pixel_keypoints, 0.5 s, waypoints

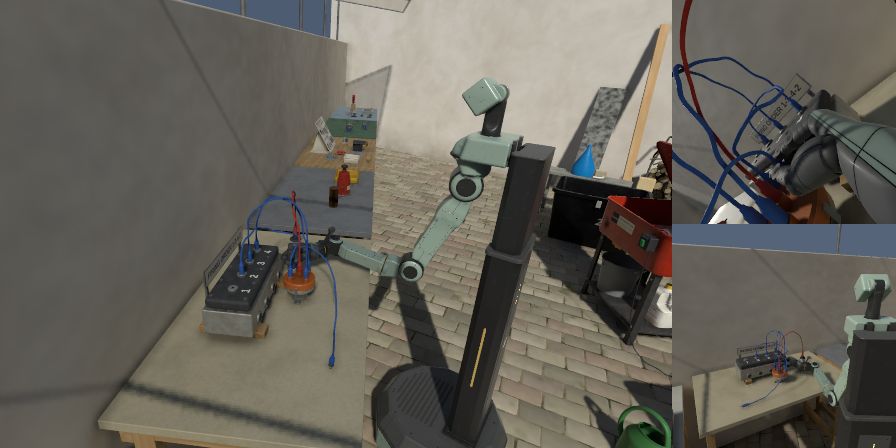R -160 139 1484, -13 39 -91, -98 -18 6, 2, tips 26 45 148, 32 63 151, 9 67 151, -14 52 67. Base. Camera 870, 4 -91 -40

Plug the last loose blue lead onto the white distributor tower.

R464536506459557507456557507t501546474i491472486m496472484r500500500 B500500501
